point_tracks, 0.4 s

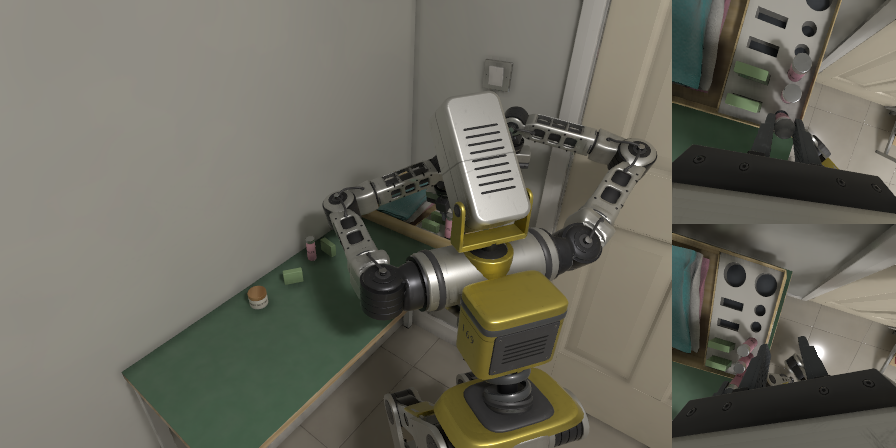R 485 -119 1385, 9 72 69, 98 7 -20, 40. L 333 -18 1380, 26 62 74, 80 30 -52, 25. Base. Camera 886, -6 -83 -56
0: (507.9, 148.3, 1.302)
1: (490.6, 181.7, 1.391)
2: (512.1, 182.9, 1.379)
10: (446.3, 189.1, 1.291)
11: (457.0, 219.0, 1.368)
12: (442.6, 214.5, 1.392)
base: (0.000, 0.000, 0.000)

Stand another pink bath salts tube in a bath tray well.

10: (446.5, 189.8, 1.294)
11: (456.2, 219.3, 1.373)
12: (443.7, 215.4, 1.394)
